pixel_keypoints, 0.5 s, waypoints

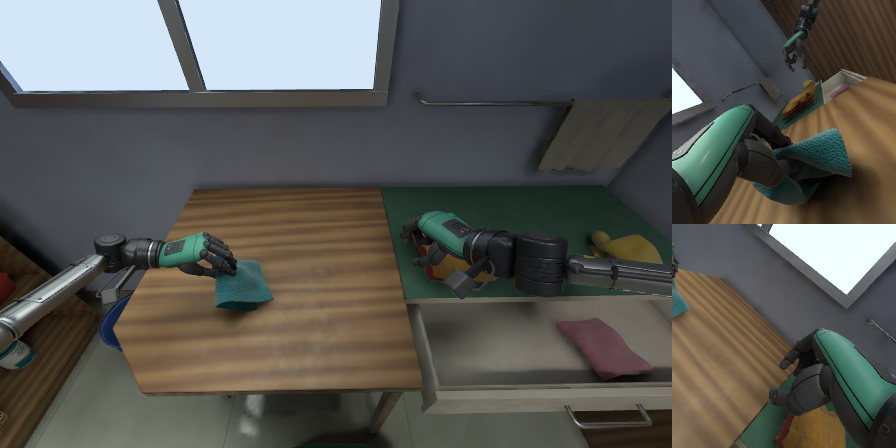R 147 51 526, -24 45 86, -41 -85 33, 17, tips 15 24 124, 15 69 125, 7 44 74, -10 40 66, -21 40 59. L -245 107 613, 62 49 61, -76 54 35, 7, tips 16 -30 125, 22 -53 126, 6 -53 127, -12 -46 121, -28 -49 109. Base. Head 0 41. Camera 1376, 0 -71 -70

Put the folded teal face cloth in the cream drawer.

R610496500579552498568523502t500501500i500500500m500500499r500500499l500500500 L335508401387554412393547415t505457480i497525488m499515493r501503498l500500500 B500500500
